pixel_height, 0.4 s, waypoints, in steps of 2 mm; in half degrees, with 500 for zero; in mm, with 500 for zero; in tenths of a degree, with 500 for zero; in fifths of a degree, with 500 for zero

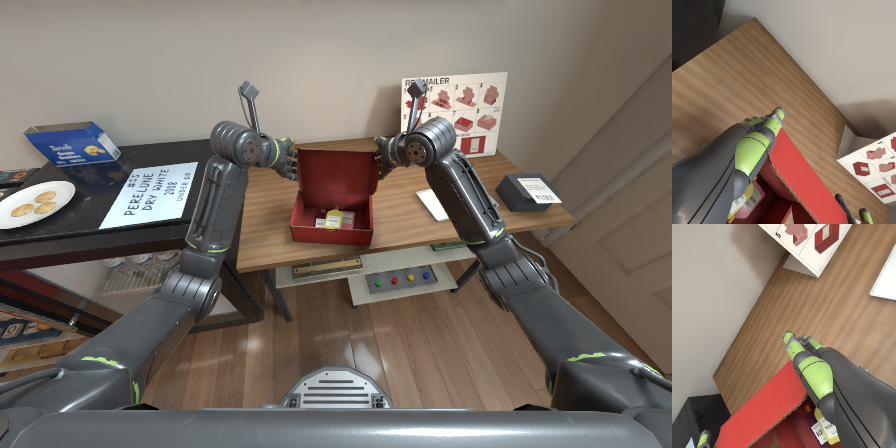R 39 327 501, -88 33 34, 48 61 64, 30, tips 56 103 75, 26 144 97, 4 153 102, -17 145 97, -41 125 80. L -50 330 501, 88 32 35, 48 -62 -63, 28, tips 55 -104 74, 26 -140 101, 4 -153 102, -18 -144 98, -40 -119 90. Base. Head 0 50. Camera 1376, 0 77 64, 100 0 0

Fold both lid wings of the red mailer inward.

R348154525500500501500t500500500i500499501r499500501l501498504 L317154524500500499501t500500500i500496494m500500500r500500500l500498497 B500500500
